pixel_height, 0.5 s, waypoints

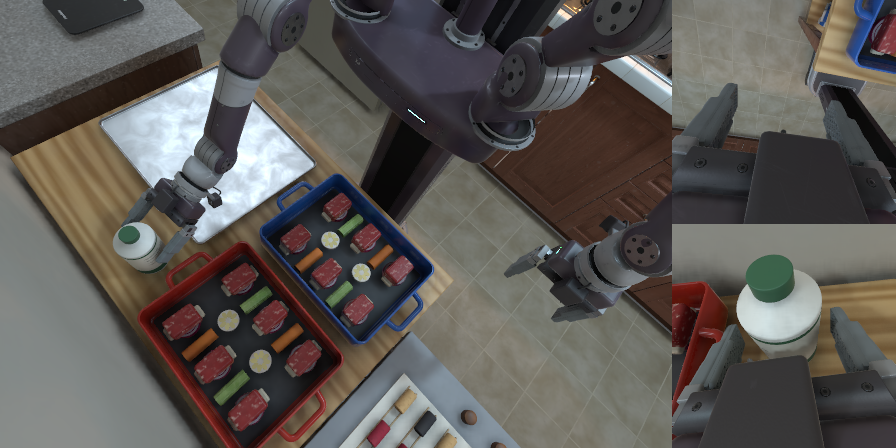R -275 702 264, -58 47 -66, -76 0 65, 94. L 438 543 148, 0 100 0, -69 0 72, 94. Base. Camera 774, 14 90 42, 99 -15 0

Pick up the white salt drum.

R137248066500500500500 L536290231 B500500500
